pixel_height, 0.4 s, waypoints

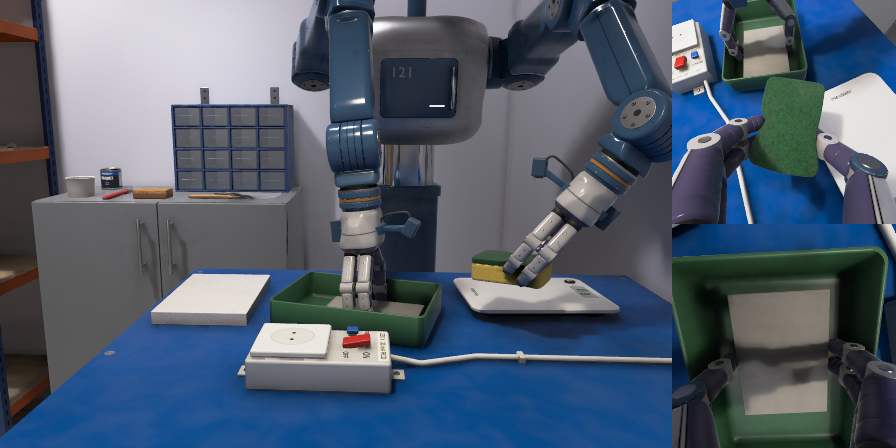R 51 271 772, 11 99 -4, -32 -1 -95, 95, tips 0 -58 146, 12 54 146, -12 54 147. L 255 199 734, -56 81 19, 45 10 89, 44, tips 0 33 146, 12 -28 147, -12 -28 147. Camera 293, 0 19 98, 100 0 0

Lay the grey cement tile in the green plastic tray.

R370307022500500500513t500495500i500506500m500509499 L523266094500500500485t500495499i500504499m500505499
